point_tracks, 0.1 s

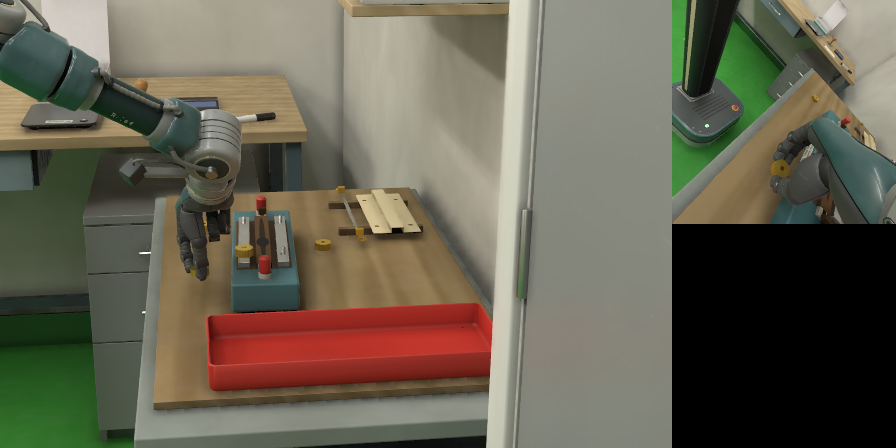R -192 58 1554, 4 95 32, -30 -30 91, 18, tips 14 29 125, 24 60 126, 7 63 125, -10 43 56, -22 42 51. Base. Camera 623, 0 -95 -32
0: (190.0, 181.8, 1.515)
1: (199.4, 269.2, 1.536)
2: (194.2, 260.0, 1.571)
3: (0.014, 0.029, 0.125)
4: (0.024, 0.060, 0.126)
5: (0.007, 0.063, 0.125)
6: (-0.010, 0.043, 0.056)
7: (-0.022, 0.042, 0.051)
base: (0.000, 0.000, 0.000)

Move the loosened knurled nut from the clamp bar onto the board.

0: (179.0, 199.9, 1.516)
1: (186.5, 285.1, 1.544)
2: (186.2, 279.1, 1.566)
3: (0.015, 0.039, 0.122)
4: (0.023, 0.055, 0.124)
5: (0.007, 0.057, 0.123)
6: (-0.011, 0.042, 0.056)
7: (-0.021, 0.041, 0.052)
